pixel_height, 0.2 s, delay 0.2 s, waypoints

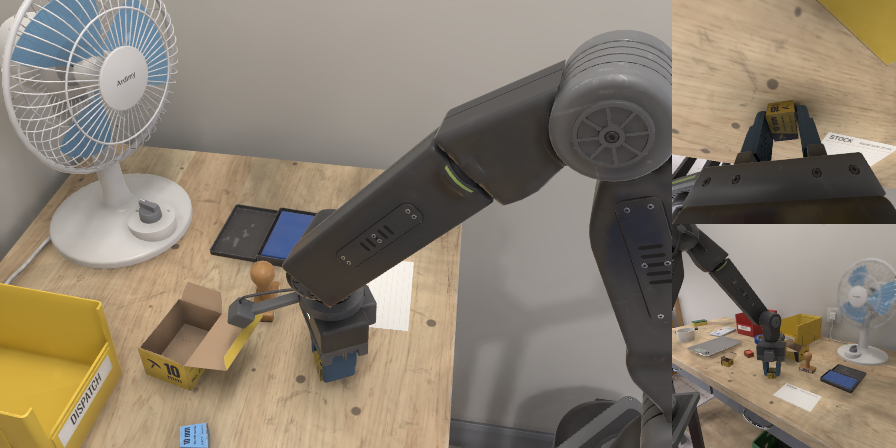R -10 642 496, 0 100 0, -32 0 95, 32. Camera 664, -1 66 75, 100 1 0

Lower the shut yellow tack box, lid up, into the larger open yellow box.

R332355022500501500494
